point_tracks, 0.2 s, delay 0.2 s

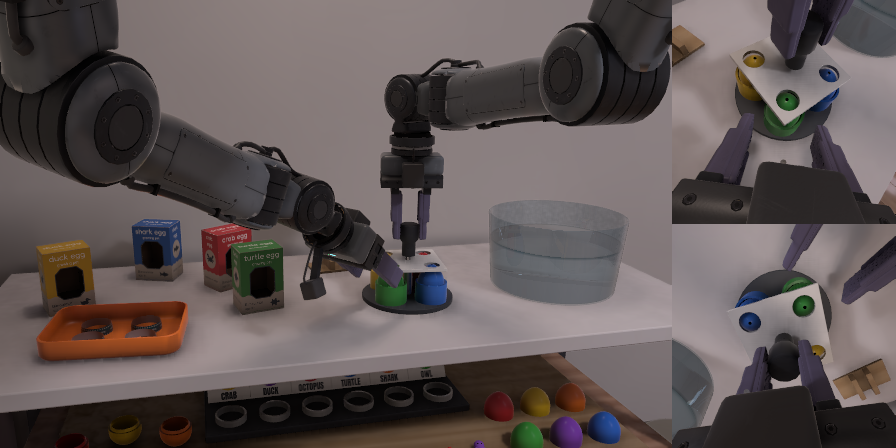R 117 10 983, 0 97 25, -100 -1 4, 30. L 59 72 931, 50 48 72, 75 16 -64, 60. Base. Camera 371, 0 -97 -25
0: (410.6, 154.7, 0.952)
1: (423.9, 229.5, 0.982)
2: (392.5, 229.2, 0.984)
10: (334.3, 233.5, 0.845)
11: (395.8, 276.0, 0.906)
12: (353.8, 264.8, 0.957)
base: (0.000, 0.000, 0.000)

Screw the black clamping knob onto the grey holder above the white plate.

0: (410.3, 157.4, 0.953)
1: (414.4, 231.9, 0.983)
2: (401.6, 231.8, 0.984)
10: (342.4, 241.5, 0.862)
11: (402.2, 282.8, 0.922)
12: (360.7, 271.4, 0.973)
